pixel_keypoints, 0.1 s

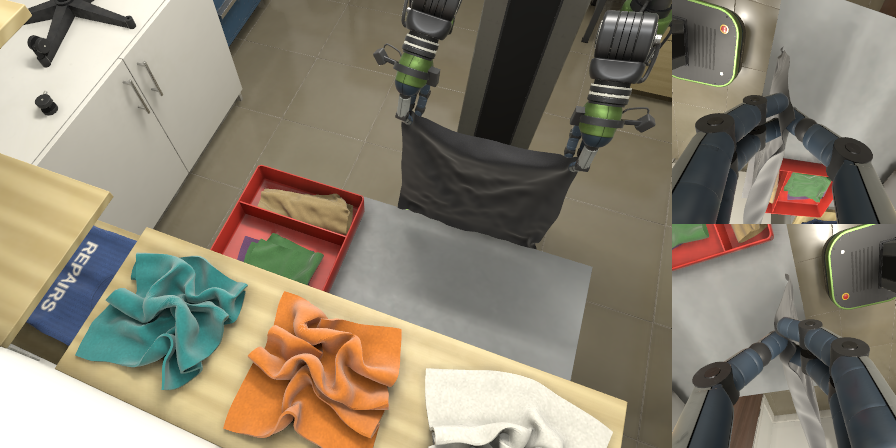R 147 -214 1004, 6 52 85, 52 -74 42, 0, tips 0 -6 146, 12 3 148, -12 4 148. L 442 -113 936, 6 52 85, -23 84 -50, 0, tips 0 5 147, 12 -5 148, -12 -5 148. Base. Camera 1183, -8 -48 -88

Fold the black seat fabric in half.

R577267500t500511495i500490496m500489495 L761340500t500488494i500511495m500510495 B500500500
